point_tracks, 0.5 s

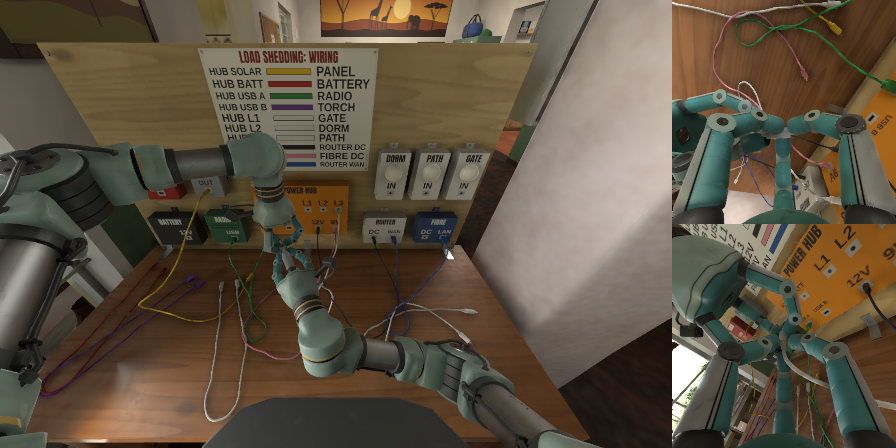R -125 71 554, -44 -60 67, 11 70 71, 12, tips 0 -14 147, 12 7 146, -13 7 147. L -144 56 579, -1 79 61, -76 -41 50, 10, tips 0 13 132, 10 -3 131, -12 -8 133. Base. Head 0 36. Camera 608, 0 -81 -59
0: (300.6, 290.7, 0.474)
1: (282.6, 247.6, 0.542)
2: (286.2, 255.6, 0.565)
3: (0.000, -0.014, 0.147)
4: (0.012, 0.007, 0.146)
5: (-0.013, 0.007, 0.147)
10: (272.1, 206.0, 0.505)
11: (275.9, 242.2, 0.586)
12: (283.1, 247.4, 0.572)
13: (0.000, 0.013, 0.132)
14: (0.010, -0.003, 0.131)
15: (-0.012, -0.008, 0.133)
base: (0.000, 0.000, 0.000)
head: (0.001, 0.628)

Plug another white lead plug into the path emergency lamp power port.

0: (299.9, 288.8, 0.477)
1: (282.8, 247.7, 0.550)
2: (285.0, 252.7, 0.564)
3: (0.000, -0.007, 0.146)
4: (0.007, 0.004, 0.146)
5: (-0.007, 0.004, 0.147)
10: (272.0, 206.0, 0.505)
11: (277.0, 243.1, 0.584)
12: (281.9, 246.6, 0.574)
13: (0.000, 0.010, 0.130)
14: (0.005, -0.004, 0.128)
15: (-0.005, -0.002, 0.128)
